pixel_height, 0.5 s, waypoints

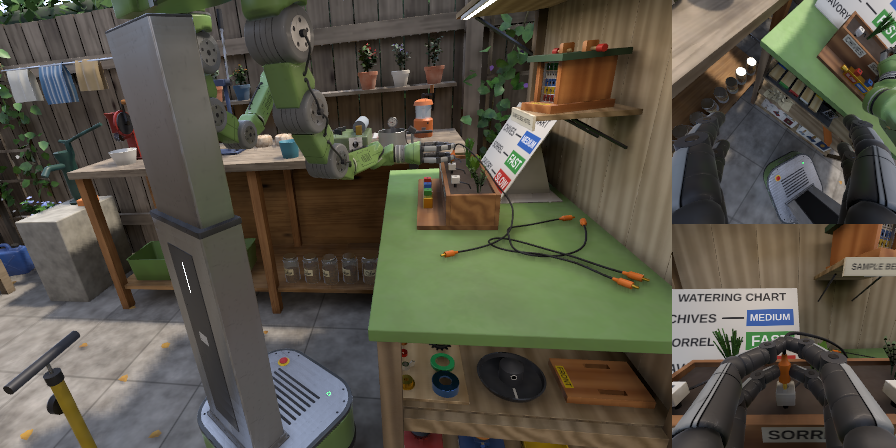R 353 284 1219, 98 -1 -21, -21 -1 -98, 0, tips 19 -3 146, 18 6 148, -18 12 146, -18 -11 146. L -98 223 1520, 59 80 -5, 36 -32 -87, 126, tips 18 74 147, 18 -74 147, -18 -74 147, -18 74 147. Base. Camera 451, -4 38 92, 100 9 0

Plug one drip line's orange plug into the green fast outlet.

R449158141500500501500t500529480i500456465m500459473r500541473 L316130228500500500500 B500500500
